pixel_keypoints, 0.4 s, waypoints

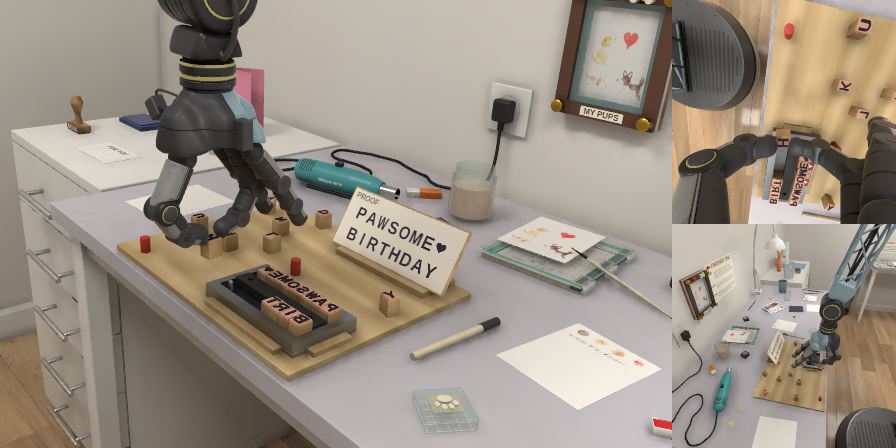R -146 15 794, -5 92 39, 66 -26 70, 12, tips 0 -20 158, 30 113 167, 0 16 160, -30 114 165. Base. Camera 399, 5 -92 -38

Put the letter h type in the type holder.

R419404426413564437428557425t500501499i500500499m500497499r500496502 B500500500
